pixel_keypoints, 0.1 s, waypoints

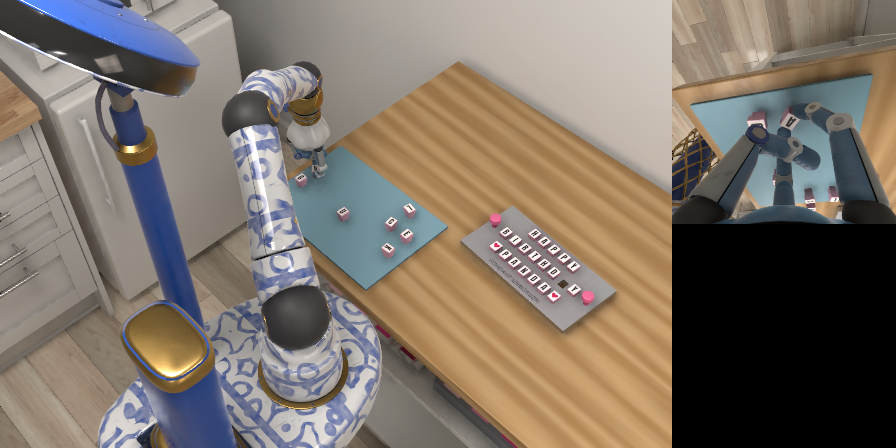R -55 -128 2042, 4 64 76, 100 -5 -1, 31, tips 0 29 102, 18 10 148, -18 11 148. Base. Camera 1513, -5 -64 -76

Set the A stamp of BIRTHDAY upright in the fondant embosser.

R471354500467413500482412500t500499499i493498501m507497501 B500500500
